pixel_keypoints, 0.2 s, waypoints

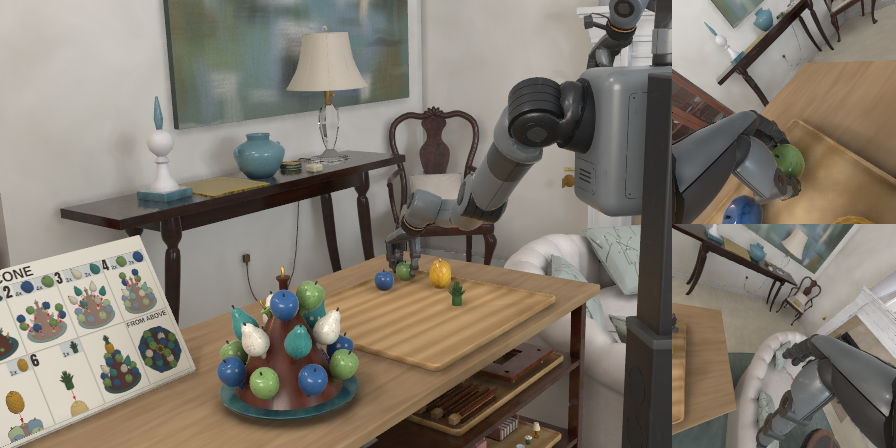R 620 -317 1866, 4 97 23, -4 -22 97, 96, tips 17 -13 122, 29 106 123, 6 107 125, -18 107 121. L 185 120 2133, 4 97 23, 53 17 -83, 44, tips 17 -16 123, 26 -76 124, 6 -75 124, -13 -40 63. Base. Camera 645, -4 -97 -23

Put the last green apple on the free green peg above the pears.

R764219500 L566485497573553500562548494t502484498i499509499m500508498r500500497 B500500500
